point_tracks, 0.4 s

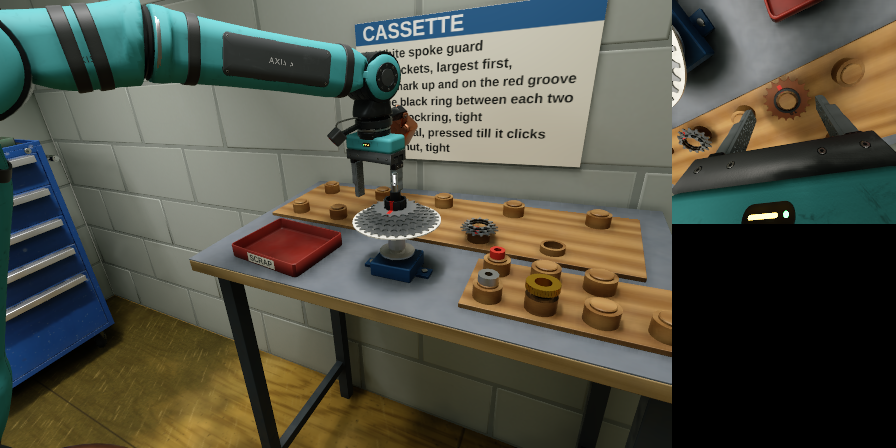R 84 -61 786, 9 91 41, -71 -23 67, 84. Base. Camera 351, -10 -91 -41
0: (373.2, 134.0, 0.737)
1: (397.1, 197.9, 0.751)
2: (357.3, 188.8, 0.821)
base: (0.000, 0.000, 0.000)

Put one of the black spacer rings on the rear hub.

0: (373.4, 143.9, 0.750)
1: (396.9, 206.4, 0.765)
2: (357.8, 196.7, 0.835)
